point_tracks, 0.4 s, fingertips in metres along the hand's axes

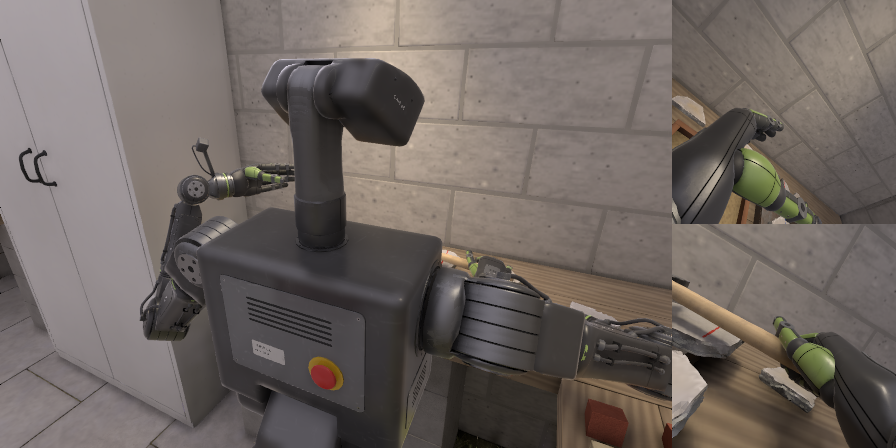R 380 150 1035, 17 46 87, 44 -83 35, 0, tips 65 96 79, 22 53 86, 5 47 77, -12 45 72, -31 57 82. L -123 -124 978, 99 3 -11, -11 35 -93, 96, tips 15 12 123, 21 -106 124, 4 -106 125, -13 -107 122, -28 -104 102. Base. Camera 603, -2 -91 -41
0: (487.0, 263.3, 0.930)
1: (478.2, 283.4, 1.032)
2: (480.6, 276.7, 1.039)
3 thumb: (0.065, 0.096, 0.079)
4 index: (0.022, 0.053, 0.086)
5 middle: (0.005, 0.047, 0.077)
6 ring: (-0.012, 0.045, 0.072)
7 little: (-0.031, 0.057, 0.082)
10: (238.6, 172.5, 0.991)
11: (279.7, 178.9, 0.924)
12: (290.4, 167.9, 1.032)
13 thumb: (0.015, 0.012, 0.123)
14 index: (0.021, -0.106, 0.124)
15 middle: (0.004, -0.106, 0.125)
16 ring: (-0.013, -0.107, 0.122)
17 little: (-0.028, -0.104, 0.102)
base: (0.000, 0.000, 0.000)

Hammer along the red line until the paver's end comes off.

0: (496.9, 238.6, 0.910)
1: (483.4, 264.8, 1.008)
2: (485.7, 258.4, 1.016)
4 index: (0.022, 0.050, 0.082)
5 middle: (0.005, 0.046, 0.073)
6 ring: (-0.012, 0.045, 0.069)
7 little: (-0.030, 0.057, 0.082)
10: (238.6, 172.5, 0.991)
11: (279.6, 178.9, 0.924)
12: (290.3, 167.9, 1.032)
